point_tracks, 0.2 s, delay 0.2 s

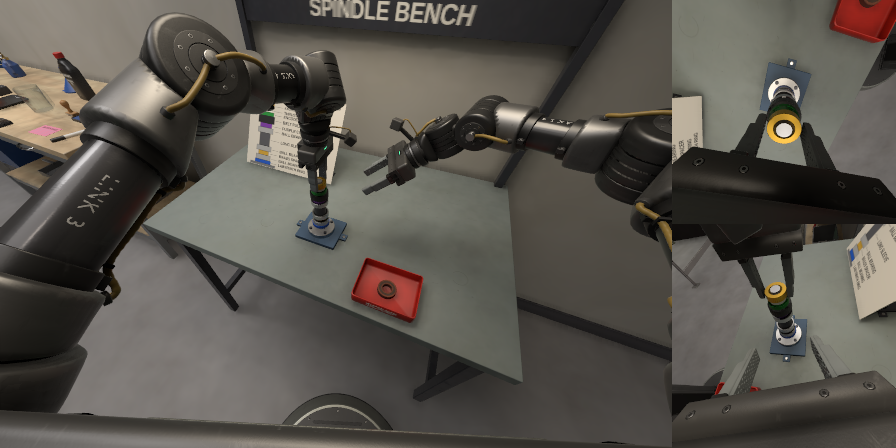R 87 -117 641, -76 36 54, 13 -73 67, 72. L -48 -119 665, 0 67 74, -37 69 -62, 48. Camera 625, 0 -67 -74
0: (408.8, 156.4, 0.576)
1: (366.7, 190.2, 0.610)
2: (367.9, 169.3, 0.671)
10: (314.8, 140.2, 0.576)
11: (312.4, 187.5, 0.644)
12: (322.5, 173.6, 0.686)

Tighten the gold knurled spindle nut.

0: (408.7, 156.4, 0.576)
1: (366.6, 190.2, 0.611)
2: (367.8, 169.2, 0.672)
10: (312.0, 127.7, 0.555)
11: (308.1, 180.0, 0.617)
12: (321.9, 162.5, 0.671)
